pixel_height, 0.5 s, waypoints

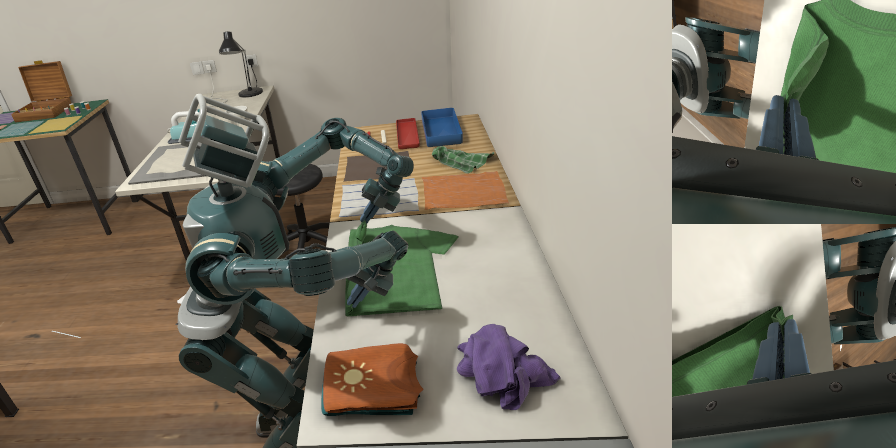R -82 906 1099, -58 81 5, -81 -58 6, 4. L -27 844 1420, -59 81 3, 80 59 -5, 4. Base. Camera 950, -7 51 86, 99 14 0

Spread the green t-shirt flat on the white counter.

R356302036500500506496 L379227064501500505496 B500500500
